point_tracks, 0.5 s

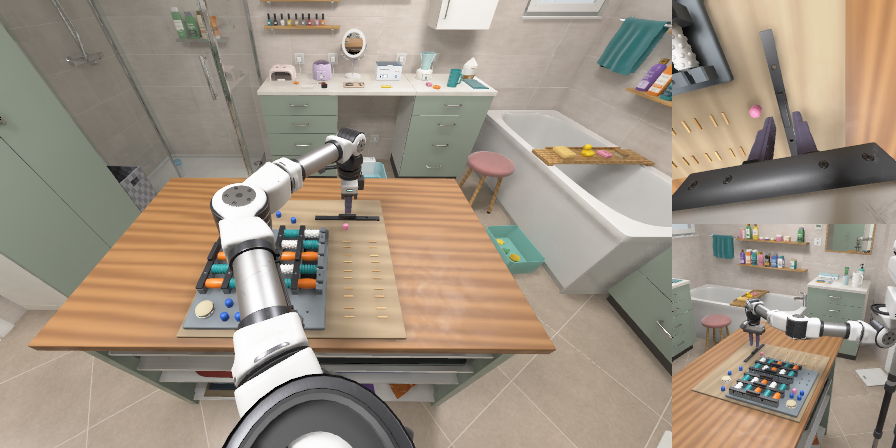R 39 -57 807, 0 72 70, 0 -70 72, 25. Base. Camera 588, 0 -71 -70
0: (348.1, 174.3, 0.723)
1: (347.1, 210.1, 0.791)
2: (346.7, 201.3, 0.823)
base: (0.000, 0.000, 0.000)

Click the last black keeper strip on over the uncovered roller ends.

0: (347.4, 181.3, 0.741)
1: (346.4, 215.7, 0.809)
2: (346.2, 206.9, 0.841)
